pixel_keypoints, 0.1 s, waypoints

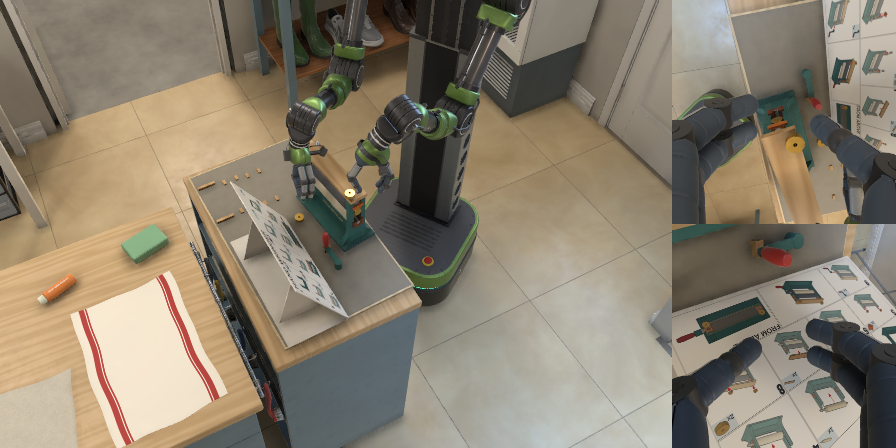R -96 -90 1979, 9 96 25, 41 20 -89, 34, tips 0 -26 145, 12 25 147, -12 25 147. L 89 -99 1798, -3 71 70, -97 14 -19, 40, tips 0 29 145, 12 -28 147, -12 -28 147. Base. Camera 2571, -2 -62 -79

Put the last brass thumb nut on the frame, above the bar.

R460410512459467516455474510t500500500i500500500m500501500 L536391500522445500543441500t500500500i500500500m500501500 B500500500
